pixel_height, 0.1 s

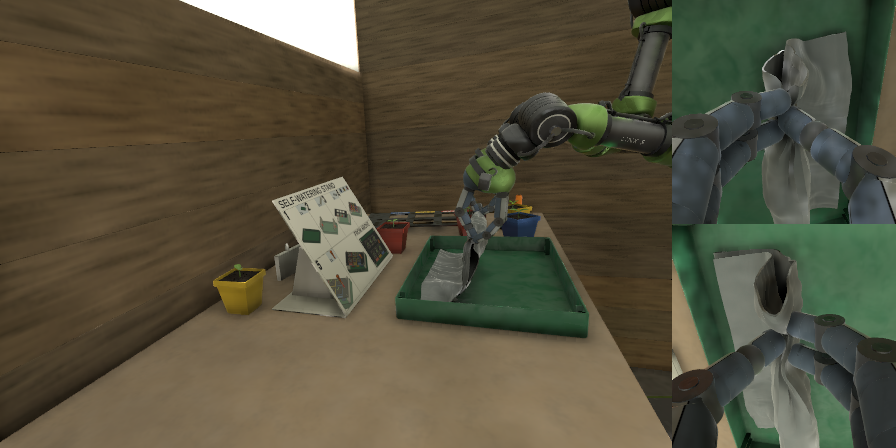R 355 204 942, -18 98 7, 91 20 -37, 0, tips 0 -8 146, 12 9 147, -12 9 147. L 259 204 706, -18 98 7, -83 -20 53, 0, tips 0 5 145, 12 -5 146, -12 -6 147. Base. Camera 356, -2 22 98, 100 9 0

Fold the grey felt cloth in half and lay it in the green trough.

R492219120503500506501t500527484i500480490m500479489 L493249120503500506500t500476485i500519490m500520489 B500500500
